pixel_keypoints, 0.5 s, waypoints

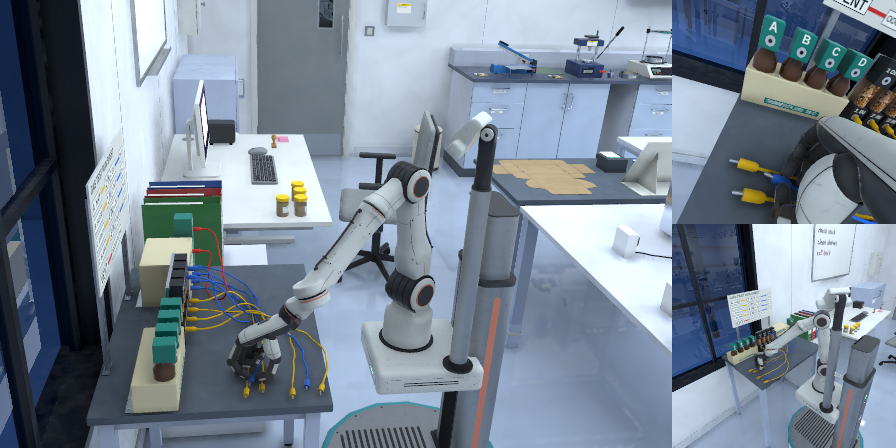R -221 421 1796, -9 98 17, -98 -11 14, 0, tips 25 54 155, 26 86 155, 9 62 105, -14 57 93, -31 56 85. Base. Camera 1109, 4 -92 -40

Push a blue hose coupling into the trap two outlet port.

R419660498421725498414723498t500503498i500497500m500500497r500501497l500500497 B500500500
